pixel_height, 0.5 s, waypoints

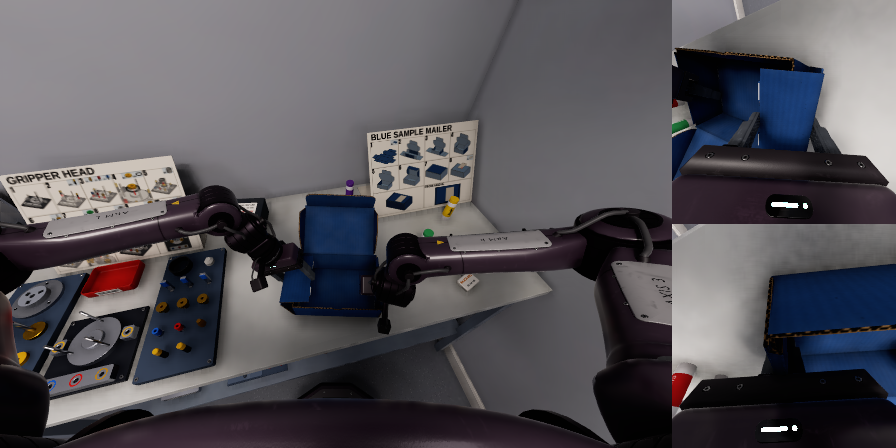R 115 604 294, 0 89 46, -100 -1 2, 9. L -101 549 287, 40 92 -1, -91 40 1, 68. Base. Head 0 49. Camera 625, 0 75 66, 100 0 0

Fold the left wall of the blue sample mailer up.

R374285012502501498491 L304285028501501546488 B500500500 E500500
